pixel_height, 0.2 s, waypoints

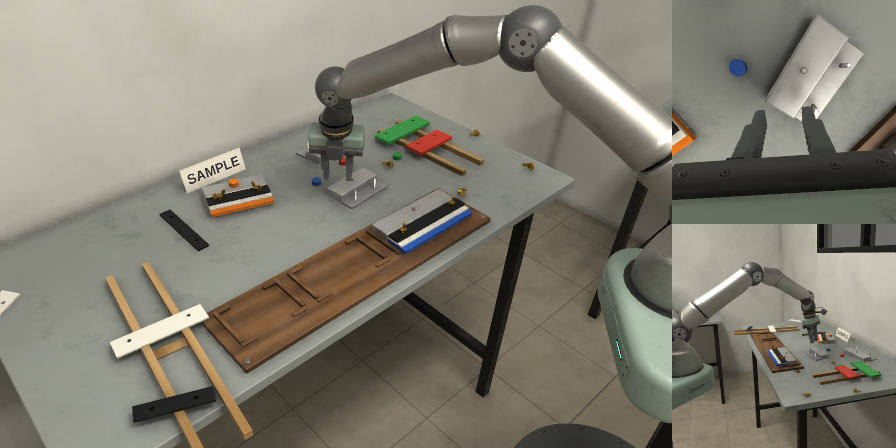R 3 698 1089, 2 98 18, 99 0 -12, 38. Camera 768, 0 61 79, 100 0 0

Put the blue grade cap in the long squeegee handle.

R323166061506495500500
